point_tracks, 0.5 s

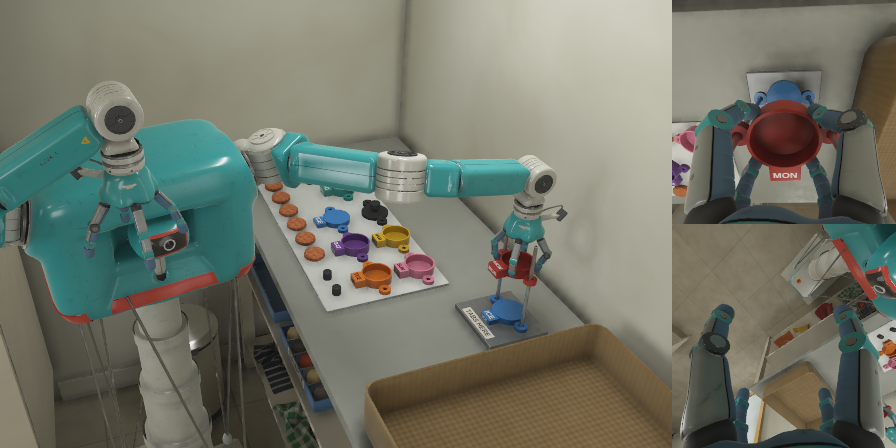R -308 23 1102, 0 84 54, 88 -25 40, 126, tips 0 -73 123, 72 0 123, 0 72 123, -72 0 123. L 396 83 1549, -1 84 54, 89 25 -37, 70, tips 0 41 123, 41 0 123, 0 -42 123, -42 0 123. Base. Camera 1925, 0 -84 -54
0: (124.2, 169.2, 1.037)
1: (88.1, 250.1, 1.072)
2: (181.8, 225.7, 1.131)
3: (0.000, -0.073, 0.123)
4: (0.072, 0.000, 0.123)
5: (0.000, 0.072, 0.123)
6: (-0.072, 0.000, 0.123)
10: (525.4, 214.4, 1.484)
11: (537.3, 266.7, 1.532)
12: (496.7, 255.5, 1.566)
13: (0.000, 0.041, 0.123)
14: (0.041, 0.000, 0.123)
15: (0.000, -0.042, 0.123)
16: (-0.042, 0.000, 0.123)
base: (0.000, 0.000, 0.000)

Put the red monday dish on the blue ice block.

0: (124.0, 169.3, 1.037)
1: (87.9, 250.1, 1.073)
2: (181.6, 225.8, 1.131)
10: (518.4, 254.1, 1.539)
11: (526.8, 302.4, 1.589)
12: (494.3, 292.8, 1.617)
13: (0.000, 0.020, 0.117)
14: (0.010, 0.001, 0.113)
15: (0.002, -0.011, 0.113)
16: (-0.011, 0.001, 0.113)
